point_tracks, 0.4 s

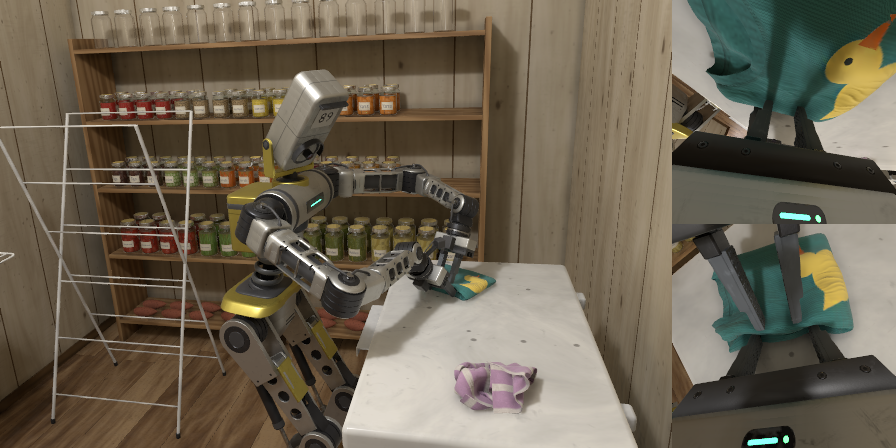R 293 181 1621, 52 50 69, 72 18 -67, 65. L 307 150 1629, -28 96 -4, 72 18 -67, 31. Base. Camera 1535, -4 -95 -30
0: (421.6, 268.4, 1.538)
1: (427.1, 283.8, 1.649)
2: (452.5, 291.5, 1.592)
10: (455.5, 235.4, 1.633)
11: (451.6, 278.5, 1.611)
12: (436.4, 274.1, 1.646)
base: (0.000, 0.000, 0.000)

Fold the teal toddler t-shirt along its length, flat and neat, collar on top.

0: (422.0, 268.6, 1.539)
1: (427.3, 284.0, 1.650)
2: (452.7, 291.8, 1.593)
10: (454.0, 240.7, 1.632)
11: (450.1, 283.9, 1.611)
12: (434.9, 279.4, 1.645)
